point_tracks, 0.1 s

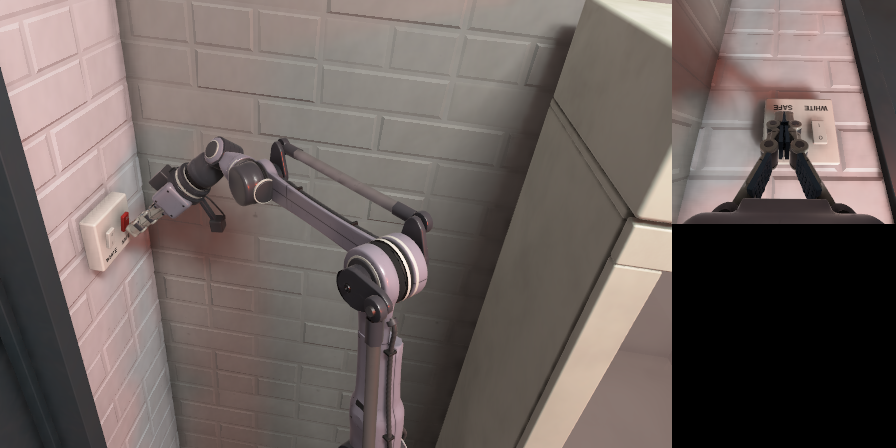R -361 4 917, -76 49 43, -13 54 -83, 0. Camera 1693, 9 -83 -55
0: (178.0, 191.4, 0.865)
1: (139.1, 222.3, 0.925)
2: (134.1, 228.2, 0.909)

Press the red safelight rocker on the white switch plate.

0: (183.7, 193.7, 0.852)
1: (143.8, 224.8, 0.912)
2: (138.8, 230.9, 0.895)
